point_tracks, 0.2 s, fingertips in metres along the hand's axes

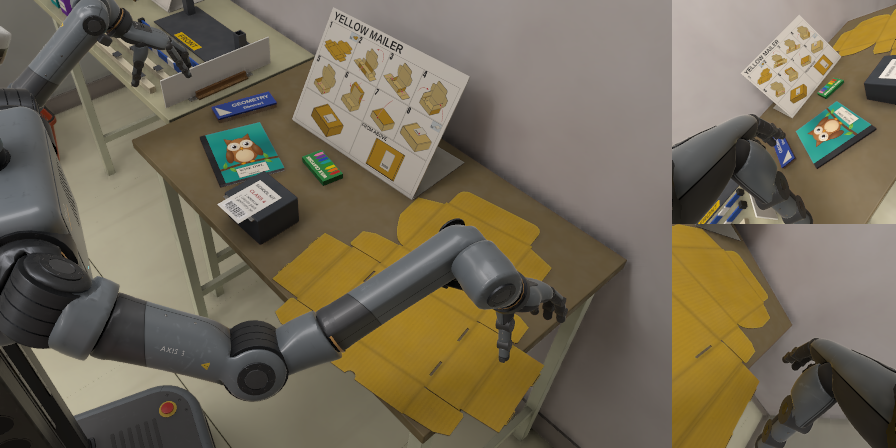R 305 175 1035, 21 83 52, 67 -51 54, 96, tips 17 -13 122, 29 106 123, 6 107 125, -18 107 121. L -401 -340 1455, 0 69 72, -92 29 -28, 96, tips 17 13 122, 29 -106 123, 6 -107 125, -18 -107 121. Base. Camera 1833, 0 -69 -72
0: (517.8, 272.5, 0.973)
1: (503.5, 352.5, 1.004)
2: (539.8, 309.7, 1.067)
3 thumb: (0.017, -0.013, 0.122)
4 index: (0.029, 0.106, 0.123)
5 middle: (0.006, 0.107, 0.125)
6 ring: (-0.018, 0.107, 0.121)
10: (149.0, 26.7, 1.368)
11: (134.7, 80.4, 1.439)
12: (185.0, 69.1, 1.471)
13 thumb: (0.017, 0.013, 0.122)
14 index: (0.029, -0.106, 0.123)
15 middle: (0.006, -0.107, 0.125)
16 ring: (-0.018, -0.107, 0.121)
base: (0.000, 0.000, 0.000)

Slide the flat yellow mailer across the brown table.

0: (521.5, 279.5, 0.966)
1: (498.4, 357.0, 1.002)
2: (537.5, 316.6, 1.064)
4 index: (0.029, 0.106, 0.124)
10: (149.0, 26.8, 1.369)
11: (134.7, 80.5, 1.439)
12: (184.9, 69.2, 1.471)
